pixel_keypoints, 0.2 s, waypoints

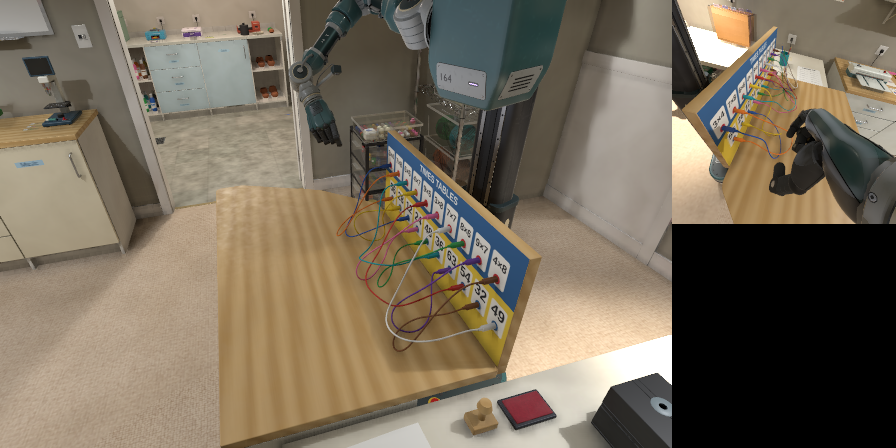R 12 -240 1157, 45 72 52, 12 53 -84, 27, tips 16 18 108, 16 77 110, 6 43 74, -10 41 66, -21 39 59. Base. Camera 689, -4 -84 -55

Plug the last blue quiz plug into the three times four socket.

R475317528491366532493376525t498491507i500507506m500500499r500500499l500500500 B500500500
